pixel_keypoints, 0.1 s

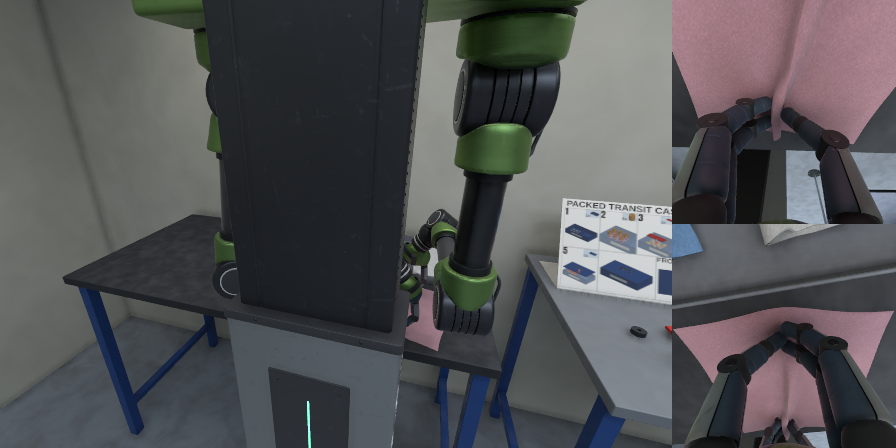R 248 202 1011, 1 93 38, 94 12 -32, 0, tips 0 -6 146, 12 5 148, -12 3 147. L 172 272 841, -1 93 38, 94 14 -31, 8, tips 0 5 146, 12 -21 147, -12 -19 147. Base. Camera 577, 1 -93 -38

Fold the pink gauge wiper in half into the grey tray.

R578542500570590502579593499t500506497i500494497m500494497 L567593501565650502558648499t500495497i500505499m500505498 B500500500
